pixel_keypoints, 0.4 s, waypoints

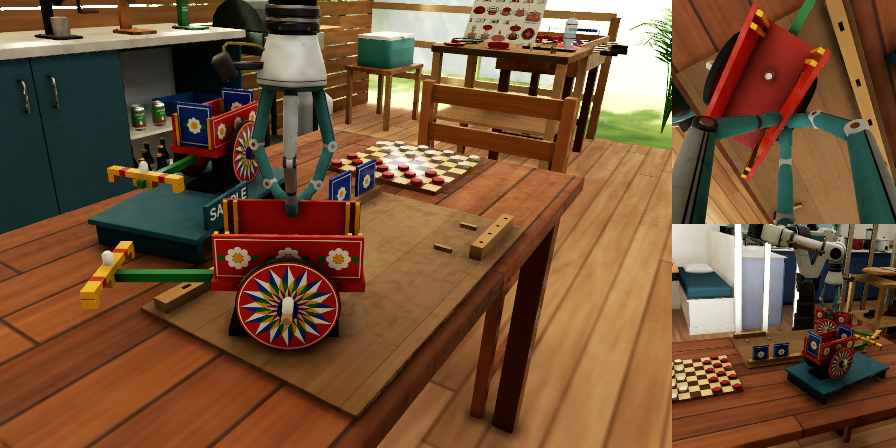R -54 -23 680, -3 93 38, -2 -38 93, 2, tips 0 -9 199, 4 5 197, -4 5 198. Base. Camera 410, 2 -91 -41

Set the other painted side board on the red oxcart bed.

R456342508455491503456478512t500516494i485489493m515488492 B500500500
